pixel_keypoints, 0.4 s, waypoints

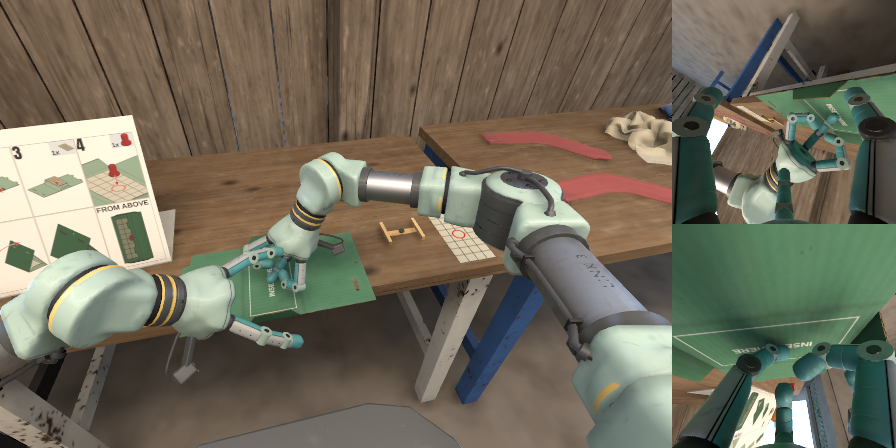R -128 107 646, -48 76 44, -29 34 -89, 10, tips 0 0 146, 17 9 108, -17 10 108. L -109 125 511, 59 22 78, -76 47 45, 142, tips 0 81 147, 70 -41 147, -71 -41 147. Base. Camera 513, 0 -77 -64

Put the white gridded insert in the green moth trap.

R464496474441559480432572471t500493504i500500500m500500500 L334605484372637478437589526t500486500i488507500m512507500 B500500500
